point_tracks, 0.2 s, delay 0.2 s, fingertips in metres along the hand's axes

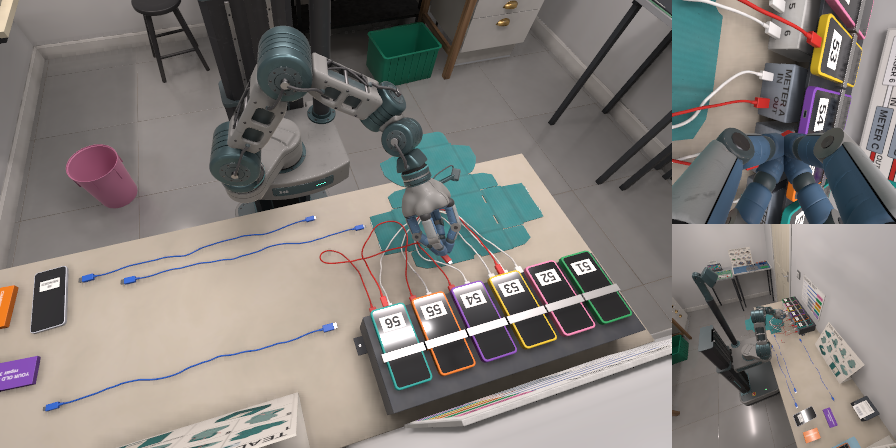R 239 51 803, 39 89 24, -35 38 -85, 0, tips 0 -9 158, 9 0 158, 0 9 158, -9 0 159. Base. Camera 1668, 2 -50 -86
0: (423.5, 197.3, 0.774)
1: (441.4, 243.7, 0.811)
2: (440.5, 247.6, 0.794)
3 thumb: (0.000, -0.009, 0.158)
4 index: (0.009, 0.000, 0.158)
5 middle: (0.000, 0.009, 0.158)
6 ring: (-0.009, 0.000, 0.159)
base: (0.000, 0.000, 0.000)

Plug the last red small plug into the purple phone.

0: (441.5, 203.0, 0.784)
1: (452.1, 252.4, 0.815)
2: (450.0, 255.6, 0.799)
3 thumb: (0.000, 0.022, 0.135)
4 index: (-0.034, 0.000, 0.121)
5 middle: (0.000, -0.032, 0.122)
6 ring: (0.035, 0.000, 0.121)
